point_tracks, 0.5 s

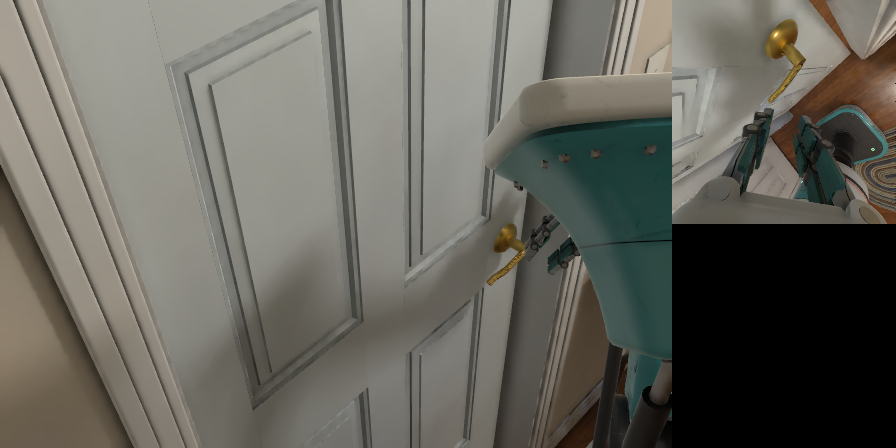R 376 51 1355, -47 67 57, 85 52 9, 38. Camera 1996, -7 -73 -68
0: (589.1, 205.6, 1.287)
1: (531.1, 243.1, 1.352)
2: (558.0, 259.9, 1.358)

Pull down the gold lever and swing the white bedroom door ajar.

0: (590.4, 210.6, 1.313)
1: (527.9, 235.2, 1.385)
2: (549.1, 259.4, 1.382)
